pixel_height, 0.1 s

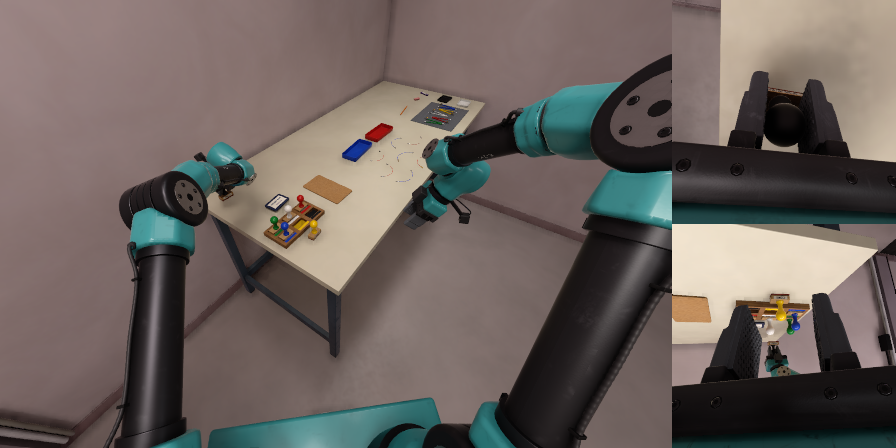R 215 522 534, -48 87 8, -15 0 -99, 43. L -434 620 792, -40 87 30, 61 0 80, 26. Camera 703, 0 72 70, 100 0 0

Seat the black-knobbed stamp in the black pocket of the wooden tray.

R410216181 L232185098500499500486
